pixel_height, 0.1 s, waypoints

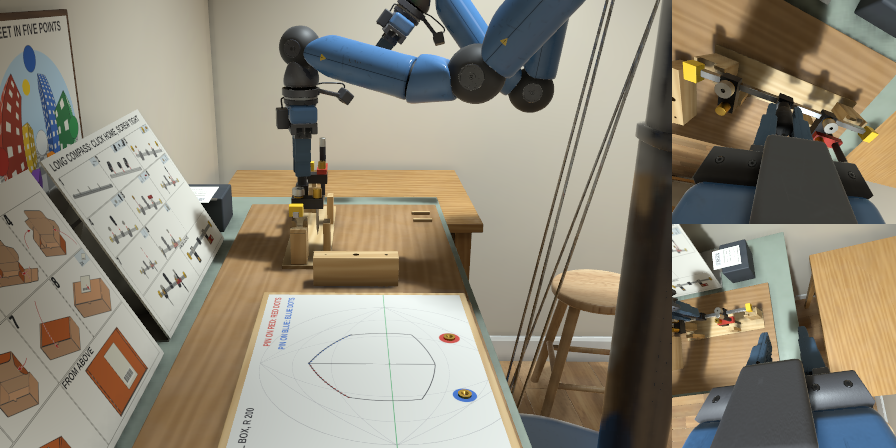R 77 156 1564, -59 80 1, 3 0 100, 40. L -67 319 1274, -1 100 1, -17 -1 99, 23. Base. Camera 475, 0 32 95, 100 1 0

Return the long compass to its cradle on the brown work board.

R371063320500500500500 L301171149500500500477 B500501500
